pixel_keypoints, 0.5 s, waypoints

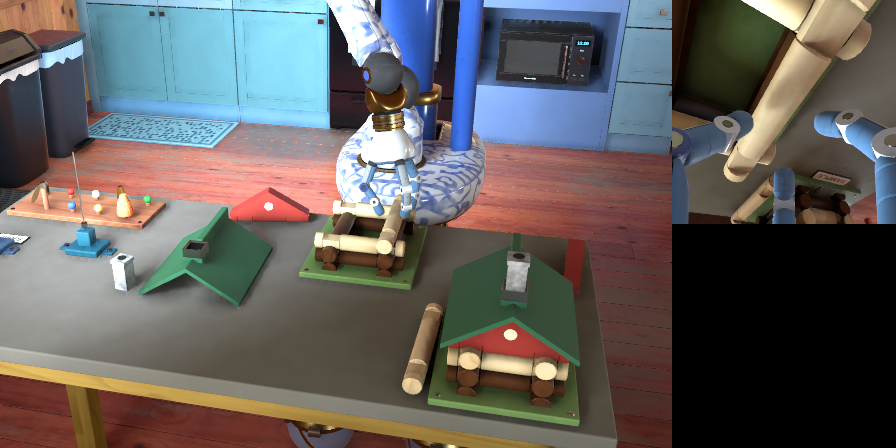R 118 -32 1429, 13 96 23, 95 -6 -29, 53, tips 0 -35 147, 30 17 147, -30 17 146. Base. Camera 710, 0 -90 -44

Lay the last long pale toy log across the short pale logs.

R560386417544490420590485417t500497500i503502500m496502500 B500500500
